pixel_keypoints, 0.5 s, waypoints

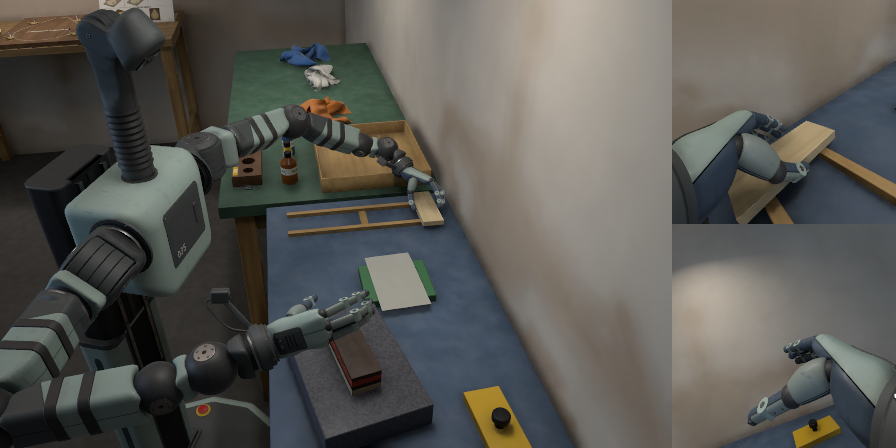R 2 109 828, 57 -37 73, 76 -10 -64, 81, tips 13 -10 103, 18 89 104, 3 90 105, -11 90 102. L 242 -50 1546, 6 99 -13, -95 10 30, 56, tips 16 -13 105, 18 -82 105, 3 -82 105, -11 -72 103. Base. Camera 874, -3 -82 -57

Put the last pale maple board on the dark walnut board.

R449674500475610500527609499 L584394489576460488598456491t499495499i500500500m500500500r501506500 B500500500
